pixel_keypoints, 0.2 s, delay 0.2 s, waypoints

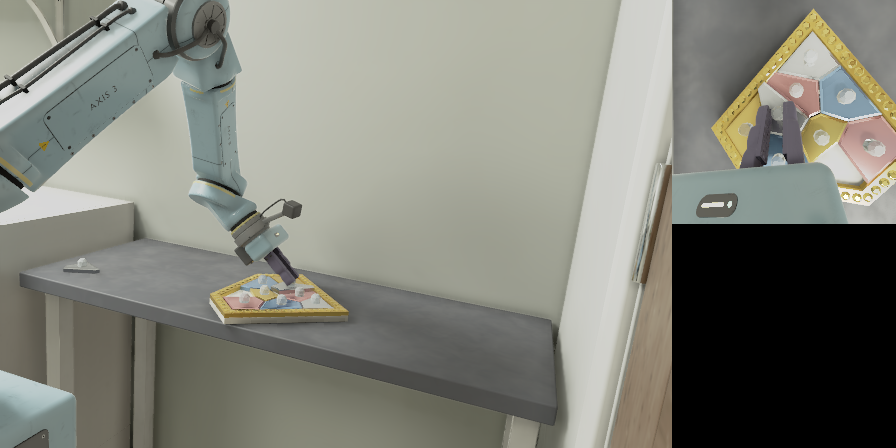R -82 91 927, 62 78 2, -20 18 -96, 14. Camera 329, 9 -97 -20

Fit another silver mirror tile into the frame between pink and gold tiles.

R409501500453580493450585508
